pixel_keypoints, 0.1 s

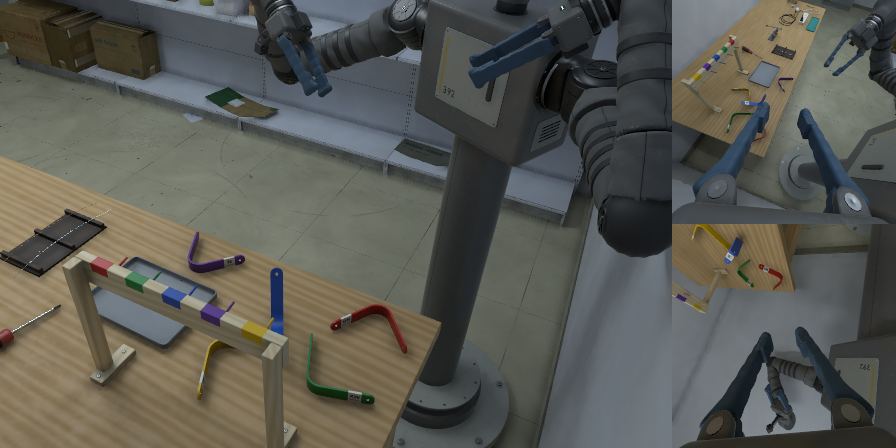R -40 -285 1177, 42 90 -11, 51 -14 85, 36. L 231 -247 902, -81 36 47, 21 -57 80, 46. Camera 872, 4 -79 -61

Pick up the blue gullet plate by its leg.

R445257481462336487474338490 L691231508619279501622306510
